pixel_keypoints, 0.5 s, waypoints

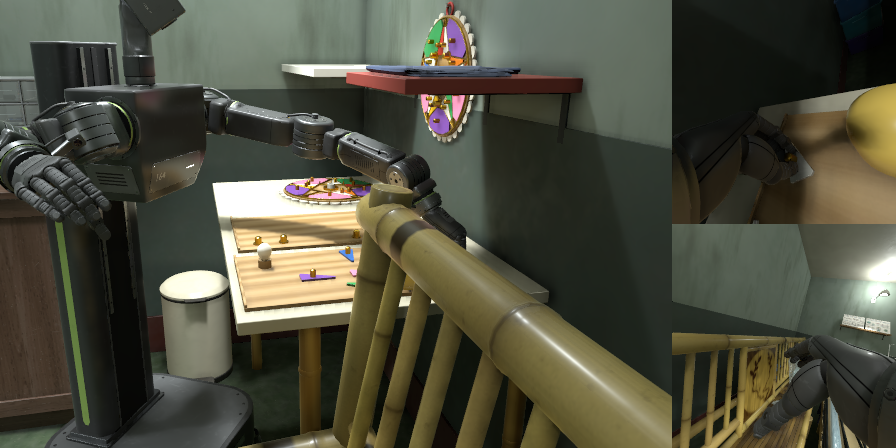R -263 -4 633, 69 72 1, 32 -30 -90, 81, tips 13 -10 103, 18 89 104, 3 90 105, -11 90 102, -24 88 86. L 225 84 1158, -1 96 28, -86 -15 48, 7, tips 13 -27 104, 20 -48 106, 5 -46 105, -8 -34 55, -18 -33 50. Base. Camera 437, 1 -96 -29

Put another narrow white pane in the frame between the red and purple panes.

R193377500i500500500m500500500r500500500 L611458504602541503611544506t500494499i499506499m500504499r500500497l501500498 B500500500
